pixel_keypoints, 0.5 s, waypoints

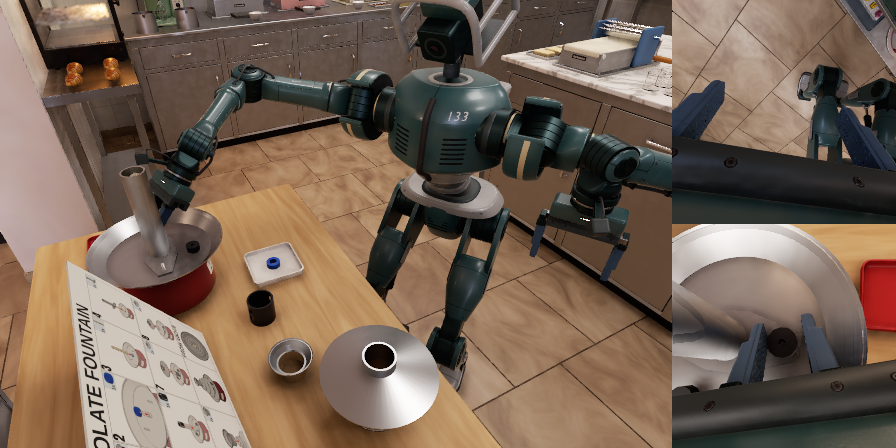R -410 8 928, -50 87 3, -68 -42 61, 34. L 429 67 776, 2 81 58, -83 -31 47, 110. Base. Camera 668, -2 -81 -58

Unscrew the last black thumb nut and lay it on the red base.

R344432498322511499312494500 L752472500 B500500500
